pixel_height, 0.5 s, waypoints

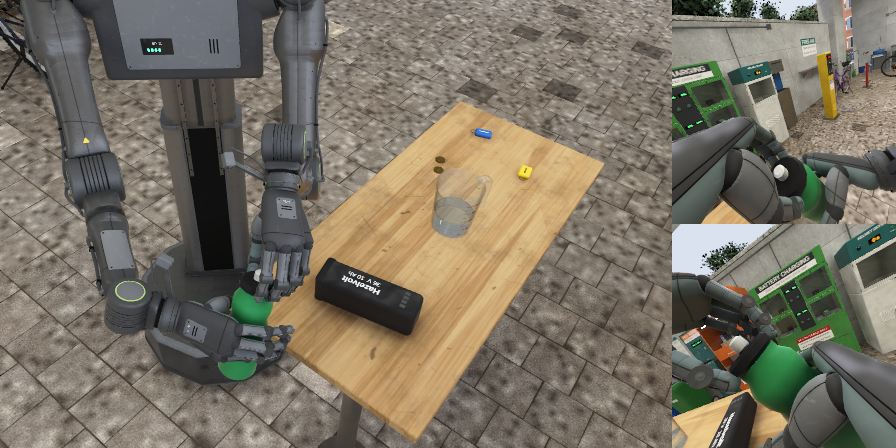R -73 880 629, 74 41 54, 63 -11 -77, 98, tips 18 -2 148, 25 113 149, 5 113 149, -15 114 145, -33 111 128. L -87 786 633, -26 91 -33, -34 24 91, 53, tips 20 -22 148, 24 -94 149, 4 -92 149, -15 -85 145, -33 -87 130. Camera 1042, 5 71 70, 100 -6 0

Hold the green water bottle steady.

R266313162500500500485t500506500i500492500m500490500r500490500l501500500 L257280256498500500485t503454484i500530493m501517495l500500500
